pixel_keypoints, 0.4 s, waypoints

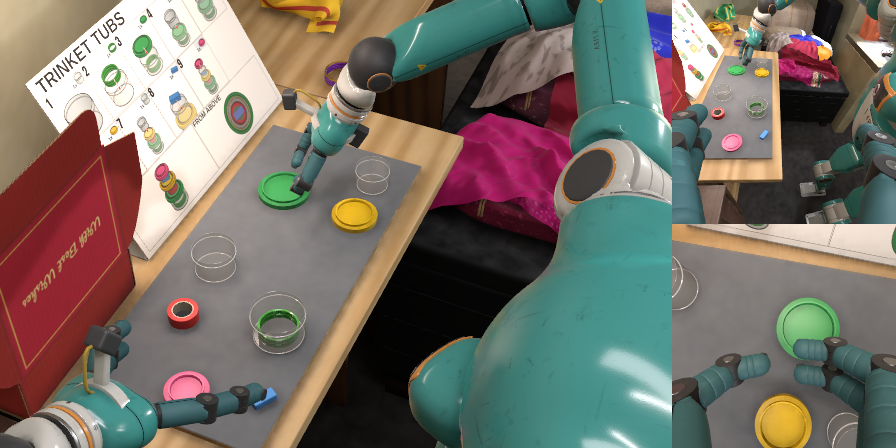R -54 -70 1473, -45 59 67, 17 -68 71, 17, tips 0 -19 130, 12 15 131, -12 15 130. L -142 132 931, 45 -24 86, 88 28 -38, 126, tips 0 75 145, 12 -74 147, -12 -74 147. Base. Camera 1048, 1 -72 -70

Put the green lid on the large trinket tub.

R500337514460424516466403513t500503500i500500500m500500500 L261791501412753500283675501 B501500500
